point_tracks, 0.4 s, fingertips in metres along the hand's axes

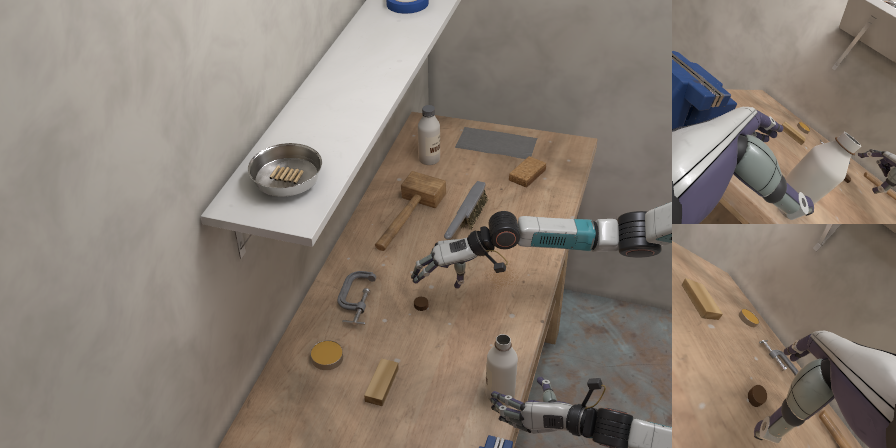R 254 143 2221, -27 70 66, -96 -16 -23, 93, tips 15 -10 122, 24 104 119, 6 105 123, -9 32 80, -20 34 75. L 397 361 1919, -32 -34 88, 94 -26 24, 93, tips 15 10 122, 21 -103 119, 4 -105 123, -13 -106 119, -28 -102 98. Camera 1661, -8 -76 -64
0: (452.8, 247.4, 2.142)
1: (456.4, 283.0, 2.234)
2: (414.5, 276.6, 2.208)
3 thumb: (0.015, -0.010, 0.122)
4 index: (0.024, 0.104, 0.119)
5 middle: (0.006, 0.105, 0.123)
6 ring: (-0.009, 0.032, 0.080)
7 little: (-0.020, 0.034, 0.075)
10: (546.8, 418.4, 1.814)
11: (540.2, 380.8, 1.933)
12: (494.2, 396.5, 1.906)
13 thumb: (0.015, 0.010, 0.122)
14 index: (0.021, -0.103, 0.119)
15 middle: (0.004, -0.105, 0.123)
16 ring: (-0.013, -0.106, 0.119)
17 little: (-0.028, -0.102, 0.098)

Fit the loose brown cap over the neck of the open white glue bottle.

0: (441.7, 250.7, 2.157)
1: (449.1, 285.5, 2.244)
2: (411.6, 282.9, 2.229)
3 thumb: (0.015, 0.002, 0.122)
4 index: (0.024, 0.093, 0.123)
5 middle: (0.006, 0.092, 0.123)
6 ring: (-0.009, 0.031, 0.078)
7 little: (-0.018, 0.033, 0.071)
10: (542.8, 413.6, 1.834)
11: (535.6, 377.0, 1.952)
12: (491.9, 391.9, 1.926)
13 thumb: (0.015, 0.003, 0.122)
14 index: (0.021, -0.100, 0.120)
15 middle: (0.004, -0.099, 0.123)
16 ring: (-0.013, -0.099, 0.120)
17 little: (-0.028, -0.099, 0.100)
